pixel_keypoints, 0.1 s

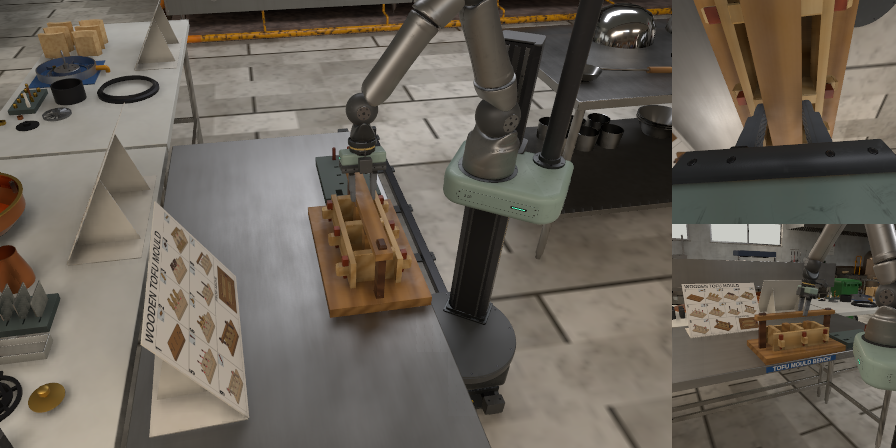R 69 -74 1394, 3 88 46, 99 -10 12, 39. Base. Camera 969, -1 -79 -61

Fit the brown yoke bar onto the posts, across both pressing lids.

R525400510516467510535464509 B500500500
